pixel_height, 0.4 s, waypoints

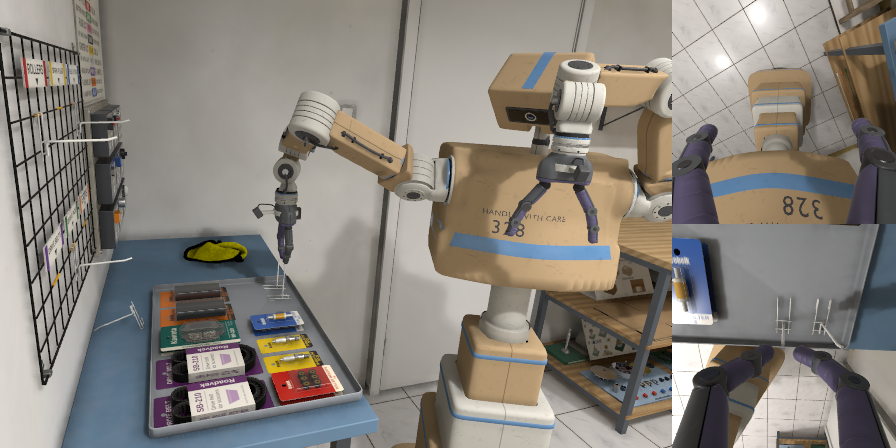R -111 437 1166, 0 100 0, -35 0 94, 18, tips 0 -18 146, 0 17 146. L 418 227 816, 0 100 0, -100 0 9, 126, tips 0 75 146, 0 -74 147. Base. Camera 566, 2 28 96, 100 -7 0

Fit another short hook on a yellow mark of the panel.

R282273075500500500500i500500500 L551232339 B500500500
